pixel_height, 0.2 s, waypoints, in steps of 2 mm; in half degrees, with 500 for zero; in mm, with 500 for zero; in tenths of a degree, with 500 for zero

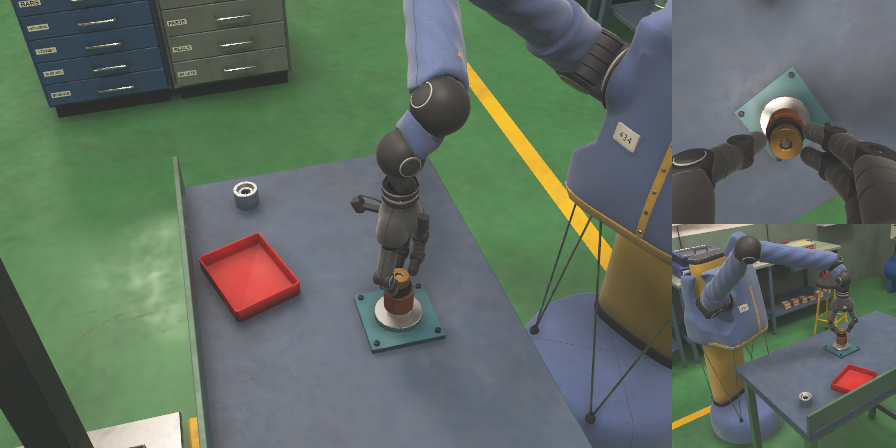R 71 906 894, 0 100 1, 47 0 88, 39, tips 0 -31 176, 15 30 178, -15 31 178. Base. Camera 1886, -3 66 75, 100 5 0

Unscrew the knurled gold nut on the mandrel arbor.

R397274490500550500501t500499500i500499500m500500500 B500500500
